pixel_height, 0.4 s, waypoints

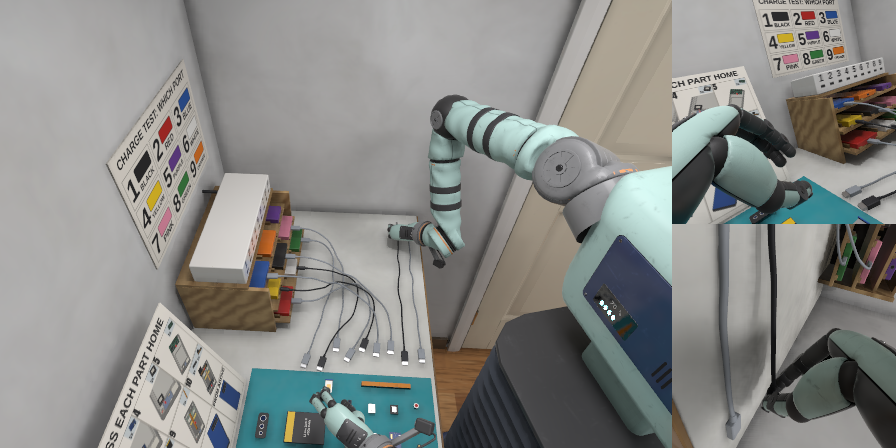R 176 849 823, 4 58 82, -100 0 5, 0, tips 12 31 105, 13 48 106, 5 37 55. L 2 733 297, -16 69 70, 84 47 -26, 26, tips 13 -20 104, 18 -58 105, 4 -58 105. Base. Camera 875, 0 71 70, 100 0 0

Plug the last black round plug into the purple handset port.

R395215076500479496501t501507498i501493498m500500501 L334399142500500500501t500500500i500500500m500501500 B500501500
